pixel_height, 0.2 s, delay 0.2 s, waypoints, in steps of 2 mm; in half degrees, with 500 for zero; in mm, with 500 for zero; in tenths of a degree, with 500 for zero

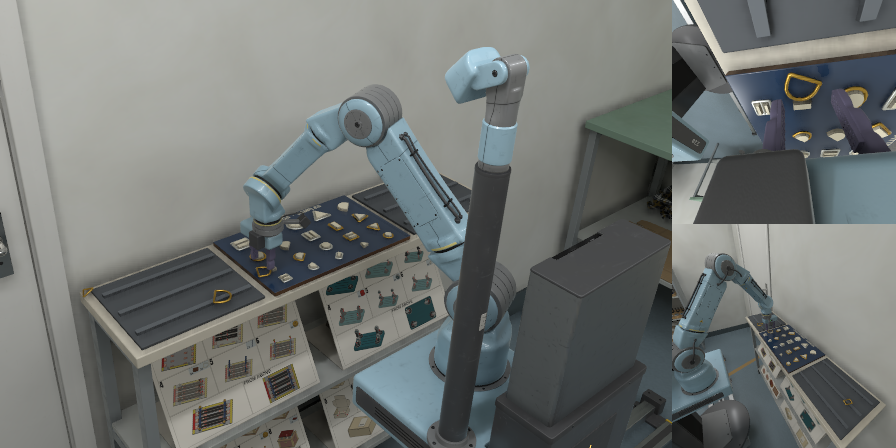R -122 959 1441, 1 100 0, -69 1 72, 47. Base. Camera 1847, 2 51 86, 100 -3 0

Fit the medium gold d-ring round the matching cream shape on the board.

R264263445500533501498
